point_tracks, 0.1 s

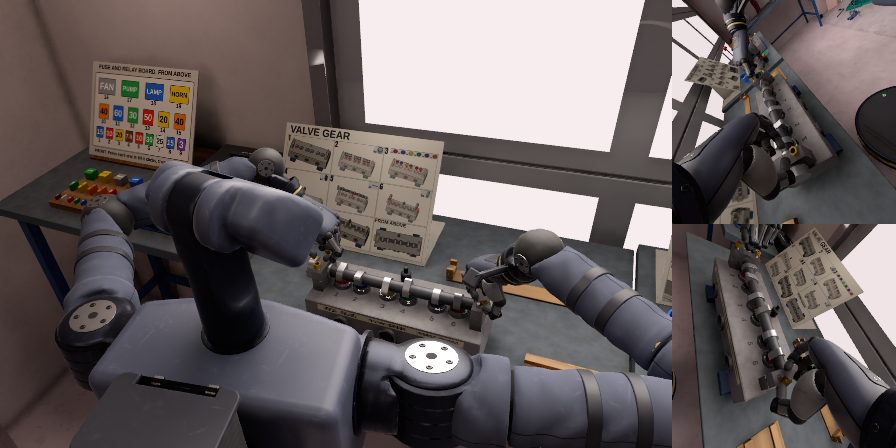R 266 150 1003, 8 81 58, -35 -52 78, 12, tips 18 28 106, 18 66 108, 7 44 68, -10 41 60, -22 40 54. L -31 74 1127, 8 81 58, -91 -18 38, 5, tips 17 -32 106, 18 -62 108, 6 -43 74, -10 -40 66, -22 -39 60. Base. Camera 874, -8 -81 -58
0: (485.6, 254.3, 0.933)
1: (485.5, 311.0, 0.990)
2: (475.6, 299.6, 1.015)
3: (0.018, 0.028, 0.106)
4: (0.018, 0.066, 0.108)
5: (0.007, 0.044, 0.068)
6: (-0.010, 0.041, 0.060)
7: (-0.022, 0.040, 0.054)
10: (313.8, 210.8, 1.057)
11: (314.6, 257.6, 1.132)
12: (325.6, 260.1, 1.122)
13: (0.017, -0.032, 0.106)
14: (0.018, -0.062, 0.108)
15: (0.006, -0.043, 0.074)
16: (-0.010, -0.040, 0.066)
17: (-0.022, -0.039, 0.060)
base: (0.000, 0.000, 0.000)

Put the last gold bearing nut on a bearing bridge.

0: (485.6, 254.2, 0.933)
1: (485.3, 310.7, 0.991)
2: (475.8, 299.8, 1.015)
3: (0.018, 0.029, 0.106)
5: (0.007, 0.044, 0.072)
6: (-0.010, 0.040, 0.065)
7: (-0.022, 0.040, 0.056)
10: (313.9, 210.8, 1.057)
11: (314.6, 257.6, 1.132)
12: (325.6, 260.1, 1.122)
13: (0.017, -0.032, 0.107)
14: (0.018, -0.061, 0.108)
17: (-0.021, -0.039, 0.060)
